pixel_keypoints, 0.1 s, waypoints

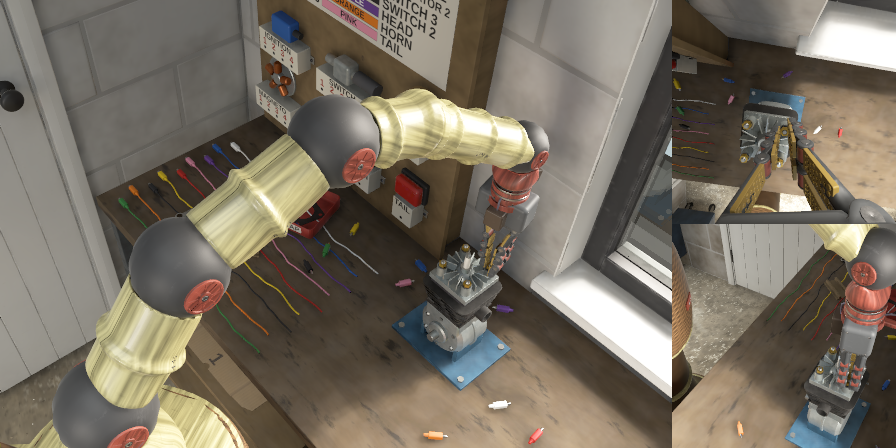R 286 66 1377, -2 68 74, 78 47 -41, 12. Base. Camera 1306, 2 -68 -73

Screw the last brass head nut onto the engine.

R666486499644545499664559499 B501501500
